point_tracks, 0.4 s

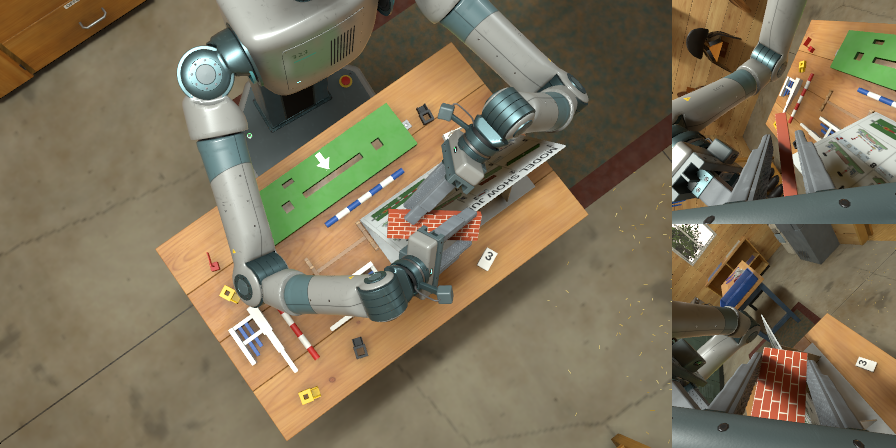R 255 10 1143, 68 -44 59, 0 80 60, 61. L 149 -26 1135, -57 64 52, 6 -60 80, 32. Base. Camera 2292, 1 -14 -99
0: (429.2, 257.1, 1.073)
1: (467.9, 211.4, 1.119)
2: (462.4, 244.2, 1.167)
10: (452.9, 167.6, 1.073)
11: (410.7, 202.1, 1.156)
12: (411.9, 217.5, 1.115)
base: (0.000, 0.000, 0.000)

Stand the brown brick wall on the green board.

0: (429.2, 257.0, 1.072)
1: (467.5, 213.4, 1.121)
2: (462.6, 242.2, 1.164)
10: (445.7, 174.4, 1.083)
11: (404.4, 208.3, 1.166)
12: (405.4, 223.8, 1.124)
